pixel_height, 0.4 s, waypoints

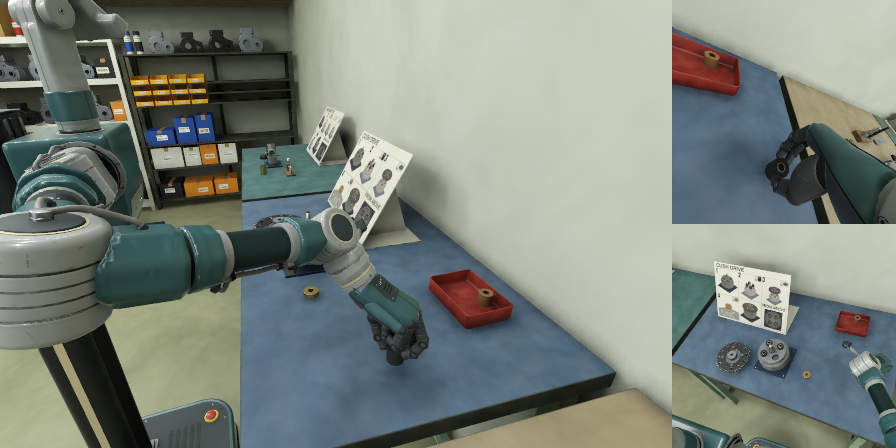R 85 421 436, 2 100 0, 93 -1 -36, 22, tips 15 29 124, 24 67 125, 6 66 125, -10 41 57, -21 40 52. Base. Camera 480, -1 41 91, 100 3 0

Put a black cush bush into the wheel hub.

R364298092500500501486t501513497i499493498m500494498r500500500l500500500 B500500500
